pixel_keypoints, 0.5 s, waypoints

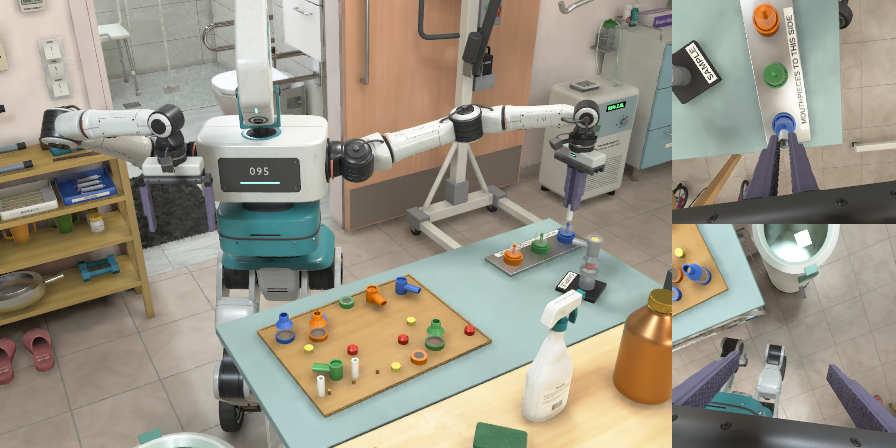R -359 3 1629, 2 87 50, -100 0 4, 128. L 639 -53 1891, 2 87 50, -51 -42 75, 14. Base. Camera 1030, -2 -87 -50

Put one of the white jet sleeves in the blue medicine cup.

R340432500 L738420505728477504736482507 B500500500
